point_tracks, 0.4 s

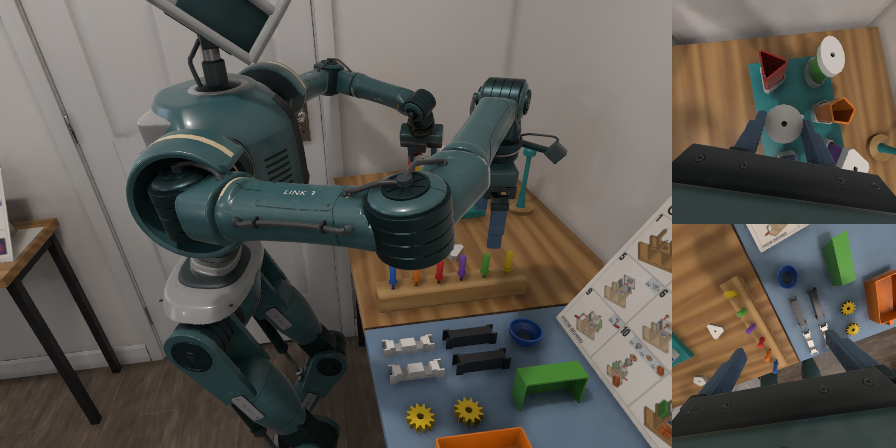R 259 -5 743, 7 84 53, -11 54 -84, 110. L 250 -190 1249, 20 50 84, 96 9 -28, 49. Base. Camera 660, -7 -84 -53
0: (494.8, 155.2, 0.679)
1: (479.8, 201.3, 0.797)
2: (493.7, 241.7, 0.688)
10: (420.3, 128.5, 1.148)
11: (433.9, 157.6, 1.239)
12: (409.7, 156.5, 1.258)
base: (0.000, 0.000, 0.000)

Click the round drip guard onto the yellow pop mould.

0: (494.9, 155.3, 0.679)
1: (479.9, 201.4, 0.797)
2: (493.8, 241.8, 0.689)
10: (420.2, 132.0, 1.153)
11: (432.1, 160.6, 1.246)
12: (411.4, 159.6, 1.262)
